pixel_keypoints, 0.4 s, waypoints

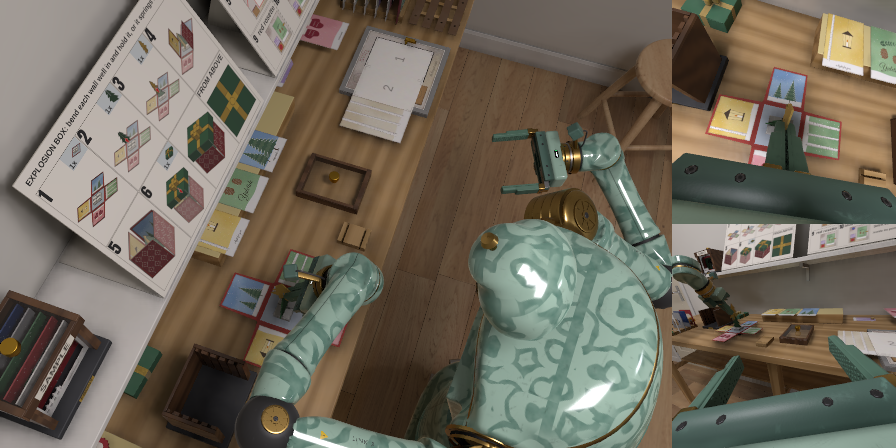R 349 -128 1356, -100 8 2, -7 -93 35, 110. L -84 135 1242, -57 21 80, 32 -83 45, 1. Base. Camera 2077, 2 -47 -88

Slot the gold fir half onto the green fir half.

R721401500 L490595508458601506455611508 B500500500
